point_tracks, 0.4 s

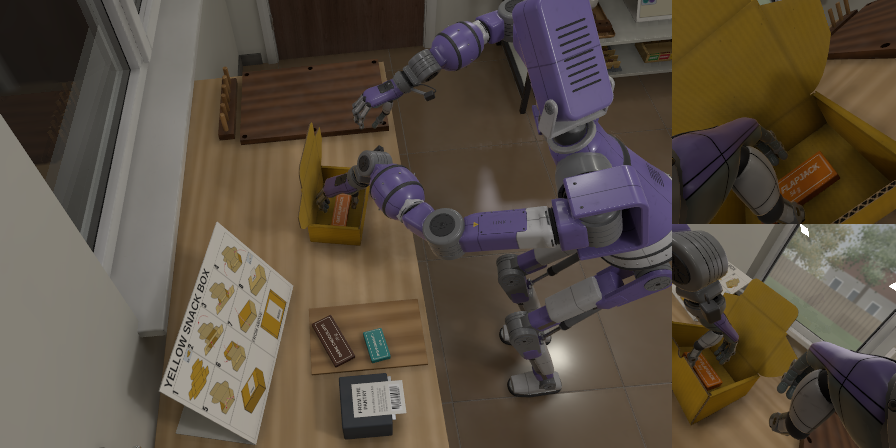R 92 -283 1796, -29 66 70, -91 3 -41, 27, tips 15 26 124, 21 68 126, 4 68 125, -13 68 121. L 12 -57 1784, 7 60 80, 98 10 -16, 60, tips 15 -9 125, 21 -85 126, 4 -84 125, -13 -85 122. Base. Camera 1429, -7 -60 -80
0: (381.9, 88.8, 1.712)
1: (374.8, 123.2, 1.805)
2: (360.1, 122.6, 1.786)
3: (0.015, 0.026, 0.124)
4: (0.021, 0.068, 0.126)
5: (0.004, 0.068, 0.125)
6: (-0.013, 0.068, 0.121)
10: (336.3, 174.5, 1.688)
11: (353.2, 204.2, 1.777)
12: (325.2, 201.3, 1.790)
13: (0.015, -0.009, 0.125)
14: (0.021, -0.085, 0.126)
15: (0.004, -0.084, 0.125)
16: (-0.013, -0.085, 0.122)
base: (0.000, 0.000, 0.000)

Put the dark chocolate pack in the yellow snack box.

0: (381.9, 88.8, 1.712)
1: (374.7, 123.2, 1.805)
2: (360.1, 122.6, 1.786)
4: (0.021, 0.067, 0.125)
10: (336.7, 166.9, 1.603)
11: (356.6, 198.9, 1.690)
12: (323.5, 195.5, 1.705)
13: (0.015, -0.004, 0.125)
14: (0.021, -0.089, 0.125)
15: (0.004, -0.089, 0.125)
16: (-0.013, -0.091, 0.122)
